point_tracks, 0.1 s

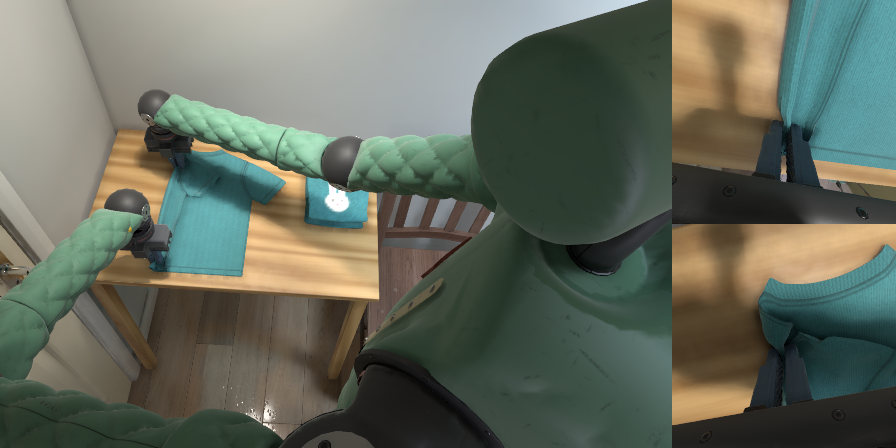R -431 -165 1389, -2 54 84, 100 3 1, 6. L -438 82 1231, -2 54 84, 100 2 1, 7. Base. Camera 1139, 11 -53 -84
0: (165.9, 132.6, 1.288)
1: (172.7, 162.7, 1.389)
2: (182.1, 162.9, 1.389)
10: (139.4, 230.9, 1.130)
11: (160.1, 257.0, 1.231)
12: (149.0, 256.7, 1.231)
base: (0.000, 0.000, 0.000)

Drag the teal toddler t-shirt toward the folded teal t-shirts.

0: (166.4, 133.4, 1.290)
1: (172.8, 163.4, 1.391)
2: (182.7, 163.7, 1.391)
10: (140.0, 231.6, 1.132)
11: (160.7, 257.6, 1.233)
12: (149.5, 257.4, 1.233)
